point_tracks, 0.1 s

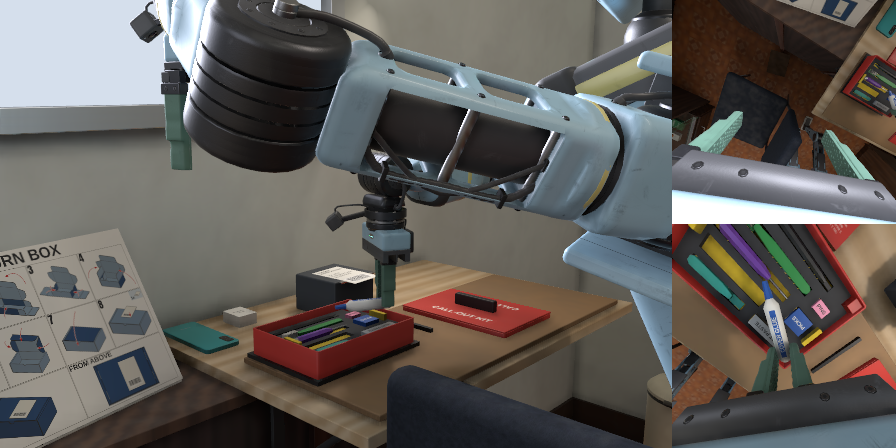R 83 123 1172, 1 98 19, -26 -18 95, 17. L -122 -75 739, 0 98 19, 51 -16 84, 110. Base. Camera 438, -1 -98 -19
0: (384.4, 226.3, 1.150)
1: (387.9, 299.4, 1.155)
2: (380.7, 293.3, 1.190)
10: (216.6, 35.6, 0.717)
11: (257.5, 148.1, 0.794)
12: (177.0, 157.2, 0.685)
base: (0.000, 0.000, 0.000)

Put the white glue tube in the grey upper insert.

0: (372.2, 228.0, 1.137)
1: (376.4, 301.4, 1.145)
2: (367.2, 296.1, 1.174)
10: (216.6, 35.5, 0.717)
11: (257.5, 148.0, 0.794)
12: (177.1, 157.2, 0.685)
